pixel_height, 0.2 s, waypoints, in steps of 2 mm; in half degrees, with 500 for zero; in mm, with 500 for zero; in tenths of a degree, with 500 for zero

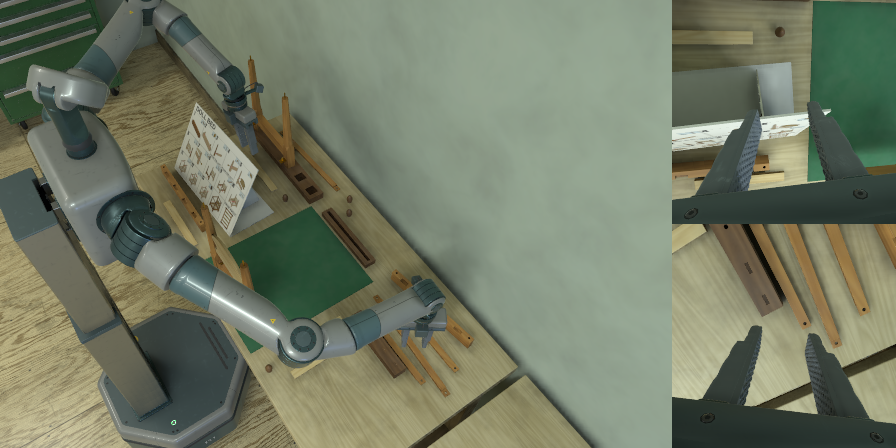R 246 1478 694, 0 100 0, 100 0 -3, 46. L -267 1374 1349, 12 99 -10, 66 -15 -73, 48. Base. Camera 2448, 1 80 60, 100 -2 0

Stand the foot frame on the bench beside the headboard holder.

R413341485 L251136535498474503500 B500500500
